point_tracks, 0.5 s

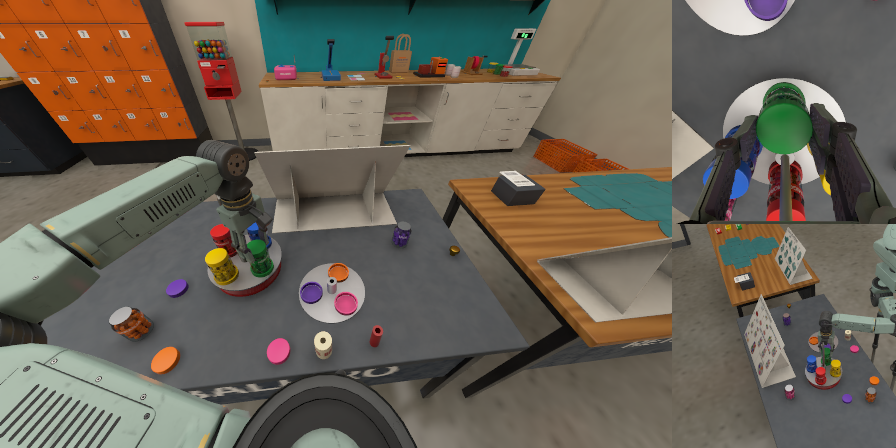R -215 60 595, 0 74 68, -52 58 -63, 51. Base. Camera 1353, 0 -74 -68
0: (241.4, 210.7, 0.514)
1: (263.9, 237.3, 0.618)
2: (243.9, 254.6, 0.573)
base: (0.000, 0.000, 0.000)

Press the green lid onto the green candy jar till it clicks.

0: (241.5, 212.2, 0.517)
1: (265.7, 236.8, 0.625)
2: (241.8, 257.6, 0.571)
